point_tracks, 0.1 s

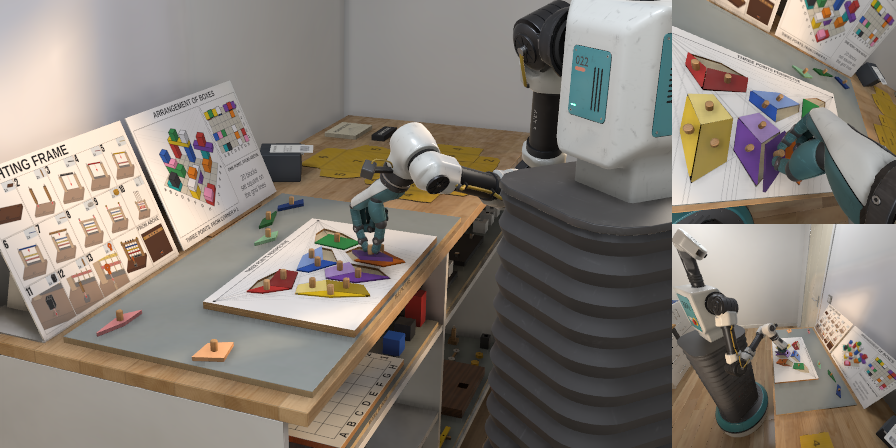R 65 41 1705, 5 97 23, -70 -14 70, 3, tips 15 33 125, 16 57 126, 6 44 71, -10 40 63, -21 39 57. Base. Camera 1567, 0 -94 -34
0: (366.7, 182.8, 1.677)
1: (373.3, 245.3, 1.697)
2: (364.8, 243.5, 1.713)
3: (0.015, 0.033, 0.125)
4: (0.016, 0.057, 0.126)
5: (0.006, 0.044, 0.071)
6: (-0.010, 0.040, 0.063)
7: (-0.021, 0.039, 0.057)
base: (0.000, 0.000, 0.000)

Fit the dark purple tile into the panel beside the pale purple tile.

0: (366.3, 187.9, 1.681)
1: (372.2, 250.1, 1.702)
2: (364.7, 248.3, 1.717)
3: (0.016, 0.035, 0.124)
4: (0.016, 0.054, 0.125)
5: (0.006, 0.044, 0.072)
7: (-0.021, 0.039, 0.058)
